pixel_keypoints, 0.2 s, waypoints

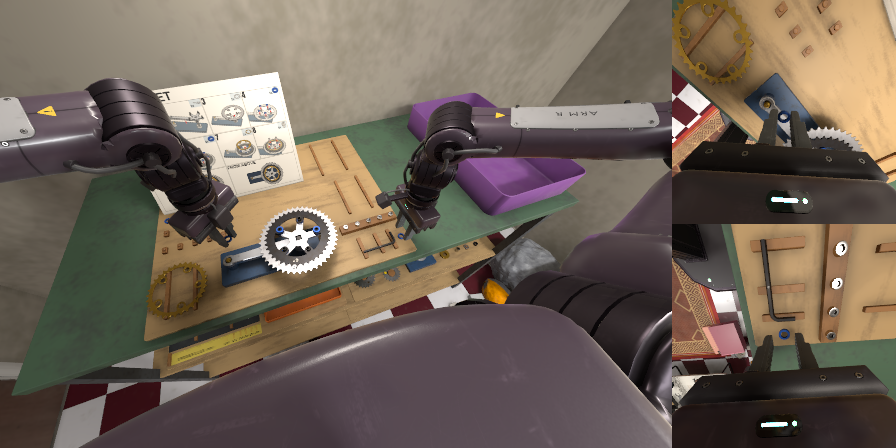R 178 15 587, -1 57 82, -35 -77 53, 30. L -243 29 497, -1 57 82, 41 -75 52, 17. Base. Camera 1388, 0 -56 -83

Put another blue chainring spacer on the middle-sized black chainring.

R581462500571519501563496501 L398470495422518486415527506 B500500500
